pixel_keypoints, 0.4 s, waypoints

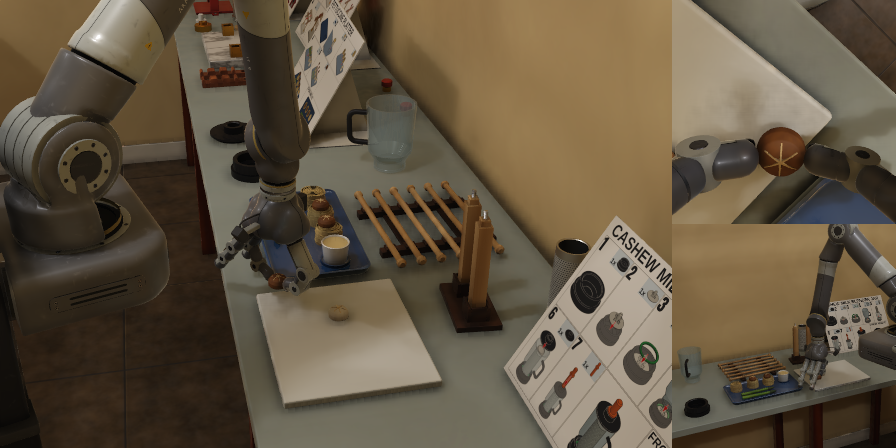R -102 101 1501, -3 86 51, -75 -36 56, 29, tips 0 -29 158, 30 115 166, 0 23 160, -30 107 170. Base. Camera 1672, 0 -87 -49

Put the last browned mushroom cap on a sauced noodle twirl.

R449436533455530535441520529t500502499i500501500m500497499r500501500 B500500500
